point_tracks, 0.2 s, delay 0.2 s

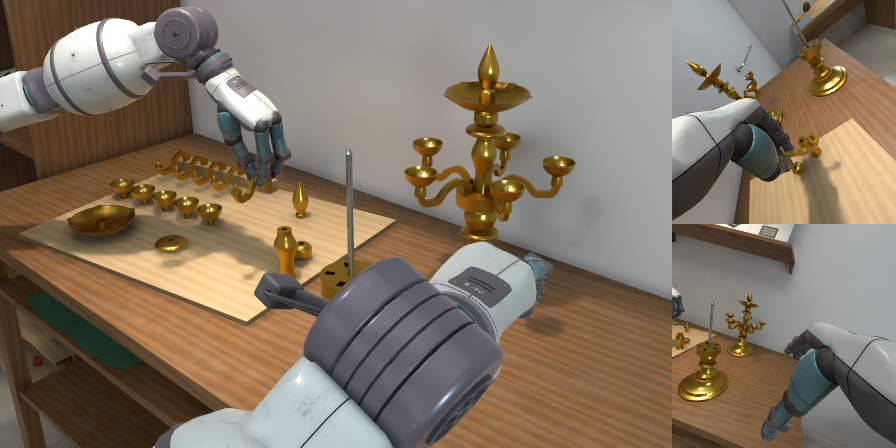R 105 108 675, 5 56 83, 64 -66 40, 119, tips 21 -14 152, 30 130 154, 6 130 155. L -127 -86 1325, 12 86 50, -84 -18 52, 3, tips 22 -45 153, 33 -69 154, 9 -68 154. Base. Camera 664, -3 -91 -42
0: (472.8, 280.1, 0.576)
1: (410.9, 413.4, 0.647)
2: (505.8, 293.7, 0.703)
3: (0.021, -0.014, 0.152)
4: (0.030, 0.130, 0.154)
5: (0.006, 0.130, 0.155)
10: (245.1, 103.2, 1.266)
11: (252.3, 170.1, 1.331)
12: (263.3, 172.2, 1.319)
13: (0.022, -0.045, 0.153)
14: (0.033, -0.069, 0.154)
15: (0.009, -0.068, 0.154)
base: (0.000, 0.000, 0.000)

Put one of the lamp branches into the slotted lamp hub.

0: (472.5, 280.4, 0.576)
1: (410.6, 413.7, 0.647)
2: (505.5, 293.9, 0.703)
10: (247.9, 108.9, 1.160)
11: (255.9, 181.8, 1.224)
12: (266.4, 183.7, 1.213)
13: (0.022, -0.059, 0.148)
14: (0.033, -0.062, 0.152)
15: (0.009, -0.061, 0.151)
